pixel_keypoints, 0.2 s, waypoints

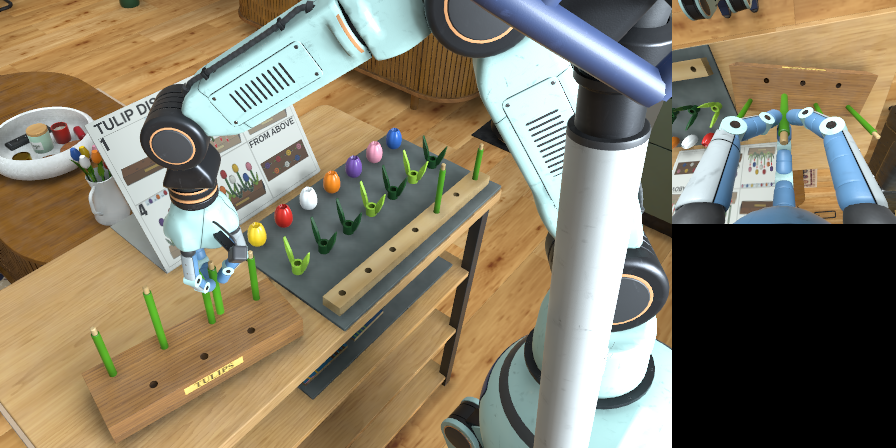R -174 73 845, 1 72 69, -98 12 -12, 6, tips 0 -11 146, 10 6 146, -8 5 146. Base. Camera 833, 0 -73 -68

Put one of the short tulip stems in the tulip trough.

R323497460348592463334594464t500515492i481490487m519489486 B500500500
